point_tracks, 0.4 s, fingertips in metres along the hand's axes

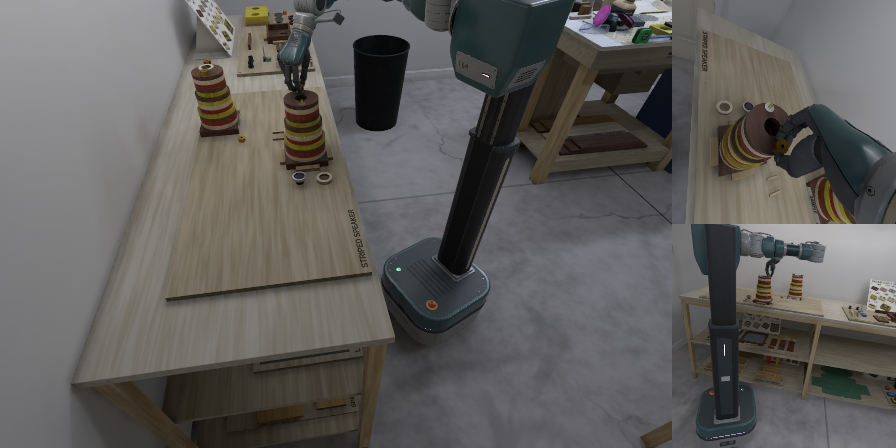R -107 -408 1090, 1 70 71, -48 63 -61, 16, tips 12 31 123, 24 61 125, 7 63 124, -10 43 56, -22 42 51. Base. Camera 1584, -1 -70 -71
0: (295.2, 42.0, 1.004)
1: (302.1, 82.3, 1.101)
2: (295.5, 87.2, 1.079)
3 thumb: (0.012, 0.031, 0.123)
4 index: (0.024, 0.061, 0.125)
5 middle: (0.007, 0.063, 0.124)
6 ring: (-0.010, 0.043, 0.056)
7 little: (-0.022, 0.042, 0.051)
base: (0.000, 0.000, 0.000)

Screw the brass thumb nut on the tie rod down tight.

0: (295.6, 42.2, 1.005)
1: (302.3, 84.2, 1.093)
2: (295.8, 85.7, 1.087)
3 thumb: (0.022, 0.060, 0.111)
4 index: (0.021, 0.047, 0.120)
5 middle: (0.006, 0.049, 0.118)
6 ring: (-0.011, 0.042, 0.056)
7 little: (-0.021, 0.041, 0.051)
